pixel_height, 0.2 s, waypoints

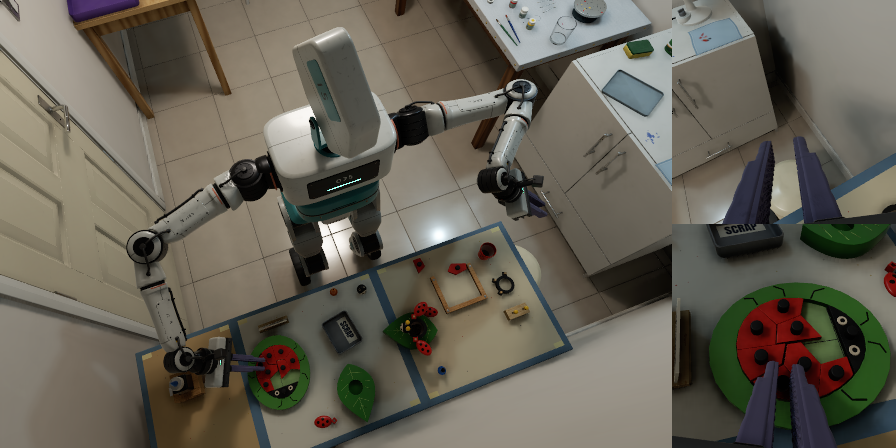R -268 1301 85, 64 77 1, 2 0 -100, 13. L 558 1110 497, 74 67 -1, -2 0 -100, 21. Base. Camera 1339, -3 92 38, 100 3 0

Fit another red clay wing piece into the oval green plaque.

R258363038500500500511 B500500500
